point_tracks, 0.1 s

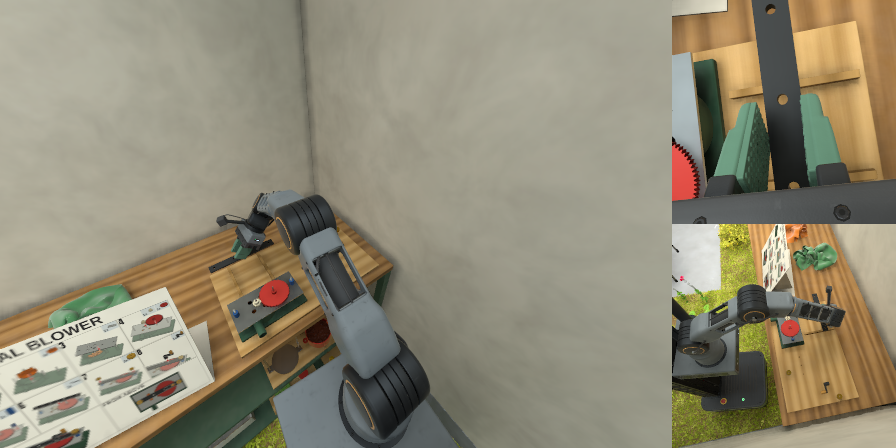R -329 97 763, -55 81 20, -59 -54 60, 25. Base. Camera 737, 0 -74 -67
0: (255.3, 222.6, 0.740)
1: (240.8, 255.5, 0.750)
2: (236.4, 247.3, 0.776)
base: (0.000, 0.000, 0.000)

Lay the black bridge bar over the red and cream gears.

0: (260.3, 228.3, 0.706)
1: (243.8, 260.2, 0.724)
2: (241.6, 256.3, 0.736)
